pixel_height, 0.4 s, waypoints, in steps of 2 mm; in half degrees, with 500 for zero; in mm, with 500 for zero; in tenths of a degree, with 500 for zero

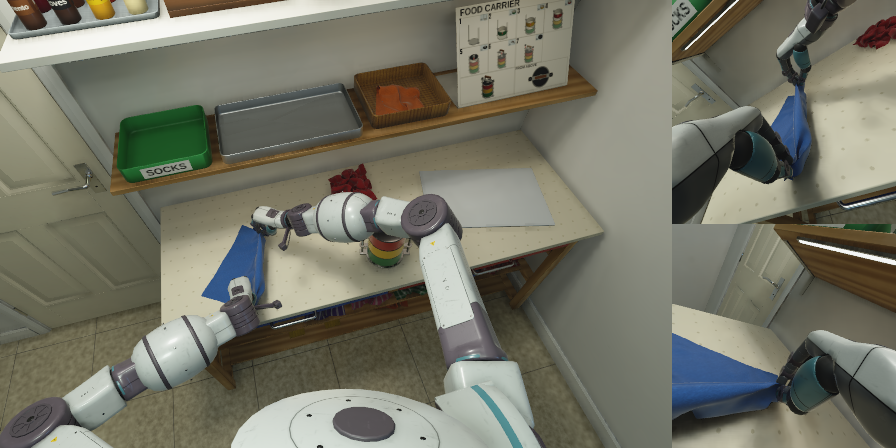R -290 1146 791, -28 94 18, -80 -33 50, 0, tips 23 51 151, 30 70 154, 6 71 153. L -308 1154 519, -4 100 8, 42 9 -90, 0, tips 21 -49 155, 30 -66 156, 5 -62 155. Base. Camera 2036, -2 81 58, 100 2 0

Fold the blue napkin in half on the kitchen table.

R257232435501499502500t502519492i499486494m500494497 L246303431500499500500t503468487i499520491m501509495 B500500500
